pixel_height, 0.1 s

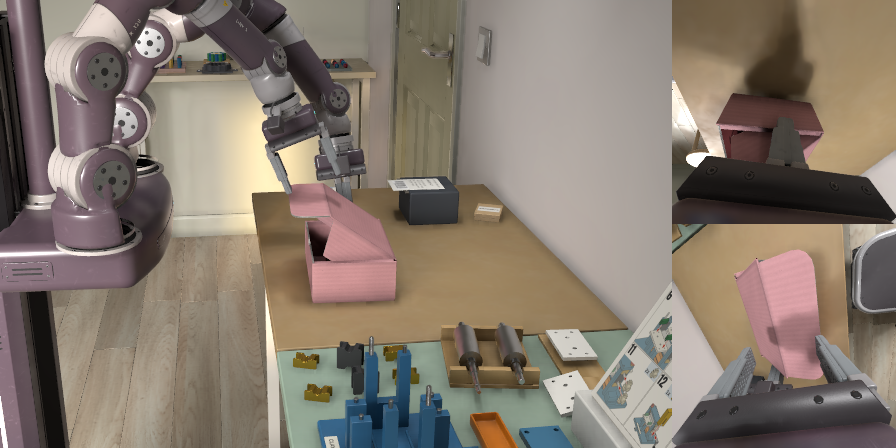R -41 453 1484, 36 93 2, -93 36 -6, 84. L 25 561 1587, 15 95 -25, 99 -13 11, 0. Base. Camera 646, 0 34 94, 100 -1 0

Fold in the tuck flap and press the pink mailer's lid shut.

R312175193 L344220071501500502500 B500500500
